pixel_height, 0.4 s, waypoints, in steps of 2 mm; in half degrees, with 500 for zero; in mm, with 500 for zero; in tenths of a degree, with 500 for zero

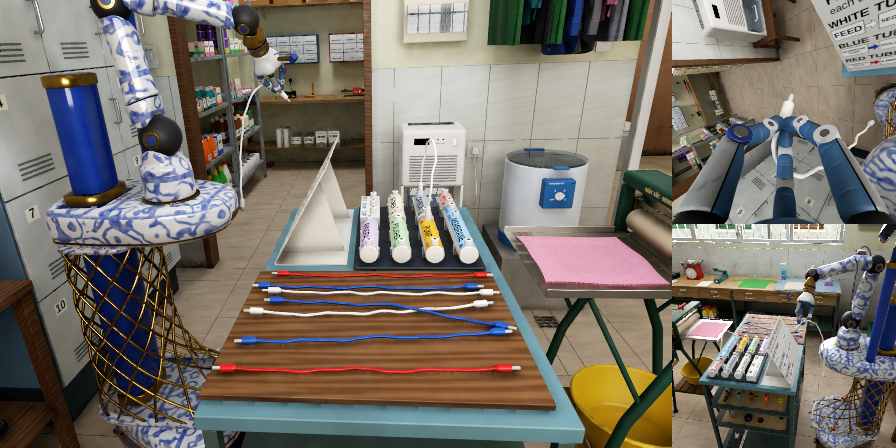R -183 127 1465, 21 74 63, -66 59 -47, 0, tips 0 -8 148, 5 3 146, -8 6 148. Base. Camera 1345, -1 37 93, 100 4 0

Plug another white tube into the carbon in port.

R277087609500500500500t500508496i493495496m509493494 B500517500
